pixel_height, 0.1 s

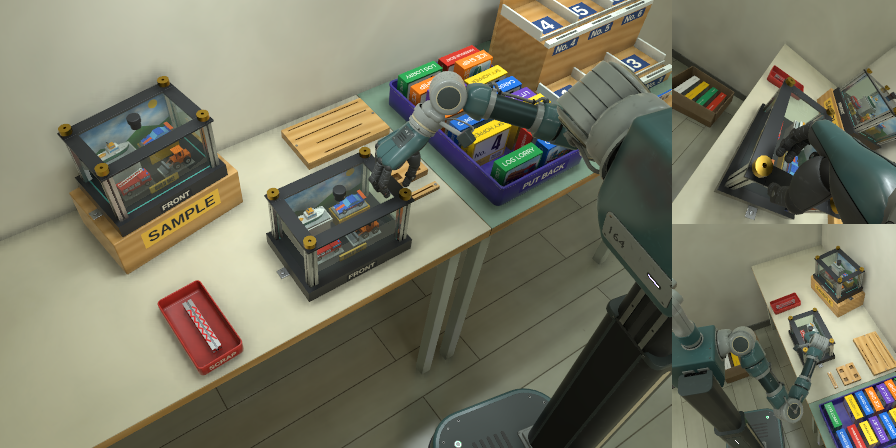R 124 946 871, -1 100 -1, -90 -1 -44, 35, tips 15 22 124, 24 72 126, 6 72 125, -10 40 66, -21 39 60. Base. Camera 1130, 0 78 63, 100 0 0

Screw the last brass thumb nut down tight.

R399198182500499500500t500499500i500500500m500500500r500500500l500500500 B500500500
